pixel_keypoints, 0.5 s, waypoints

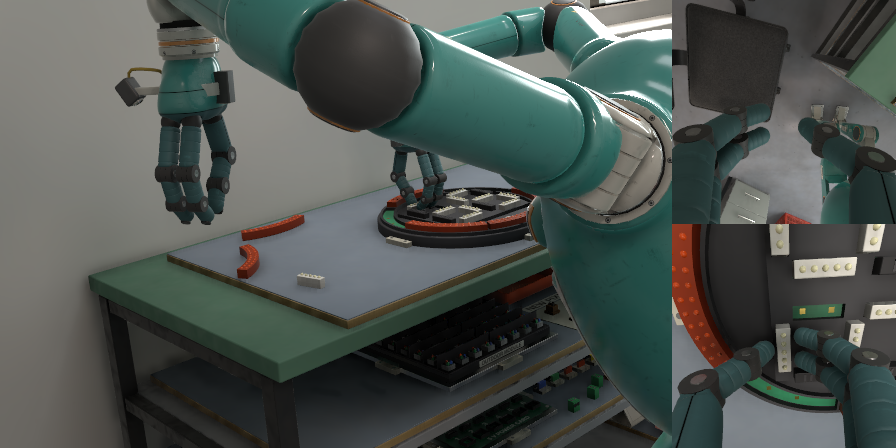R 143 -41 1592, 11 97 22, 63 10 -77, 17, tips 0 -17 146, 12 17 147, -12 17 147. L -133 -21 933, 7 97 23, 35 -24 91, 24, tips 0 21 145, 12 -20 146, -12 -20 146. Base. Camera 463, -9 -96 -27

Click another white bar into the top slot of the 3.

R574348495570448501586453499t500499500i500500500m500501500 L357291500378462498360474502t500500500i500500500m500500500
